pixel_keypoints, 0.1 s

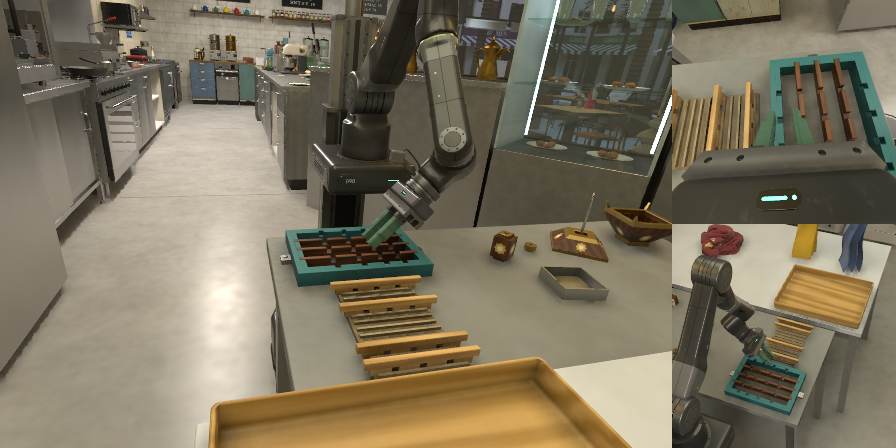R 73 28 790, -70 70 12, -24 -39 89, 23. Base. Camera 396, 6 -92 -39

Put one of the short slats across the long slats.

R578465447537540448531525450 B500500500
